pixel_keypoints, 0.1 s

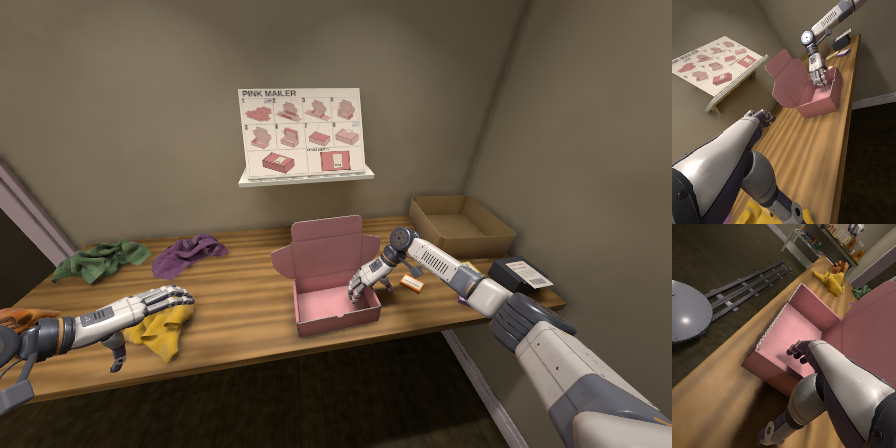R 120 235 737, 7 82 56, -97 19 -16, 96, tips 15 -18 120, 21 112 120, 4 115 119, -12 112 117, -28 111 97. L -384 239 490, 22 64 74, -61 68 -41, 96, tips 15 36 106, 21 -129 107, 4 -130 108, -12 -131 104, -31 -125 84. Base. Camera 1461, 0 -83 -55

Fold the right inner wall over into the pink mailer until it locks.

R540567507553601506520611504t499482487i500517488m500514490r500518488l498511489 L272633500t499500500i501499500m500500500r500499500l500499500
